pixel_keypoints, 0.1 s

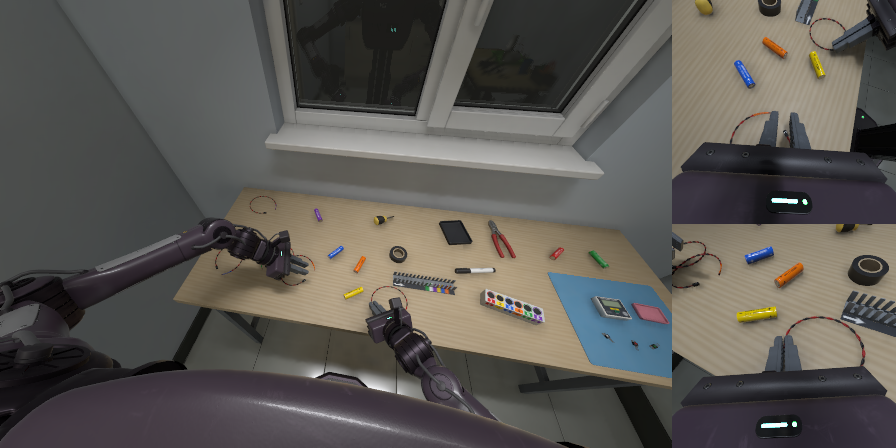R 117 252 689, -25 -15 96, 94 -26 21, 3. L -102 141 711, 66 42 62, 10 77 -63, 16. Camera 711, 0 -64 -77

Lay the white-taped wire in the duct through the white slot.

R559651474533619477543614480 L436545500
